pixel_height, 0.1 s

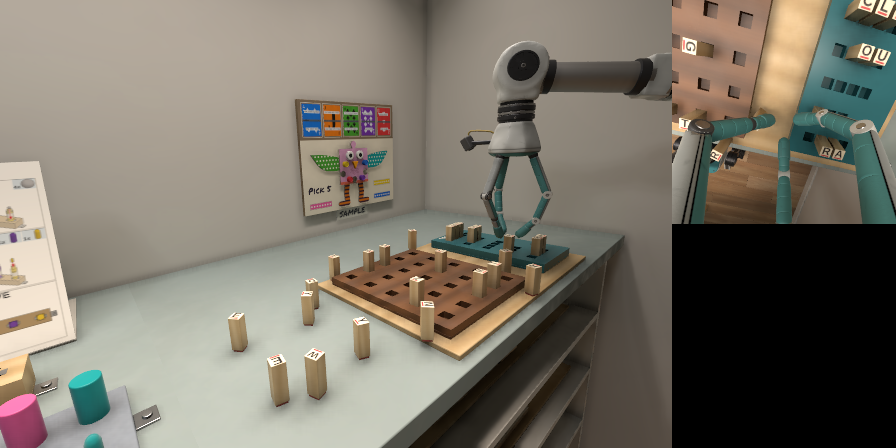R 327 170 605, 0 100 0, 92 0 40, 26, tips 0 -19 199, 17 9 199, -17 10 199. Base. Camera 258, -1 23 97, 100 5 0

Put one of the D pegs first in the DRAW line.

R505238081500523500499t500500500i499500500m501499501 B500500500
